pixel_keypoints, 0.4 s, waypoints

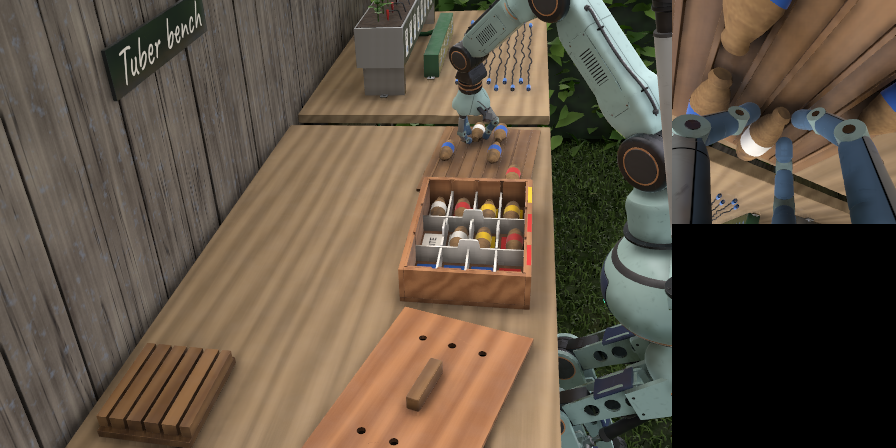R 362 -237 1961, 16 70 69, -97 -1 24, 33, tips 0 -34 146, 15 8 146, -19 11 146. Base. Camera 846, -9 -86 -50

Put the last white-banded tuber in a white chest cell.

R633310500639365501628365499t500509501i495498500m504498500 B500500500
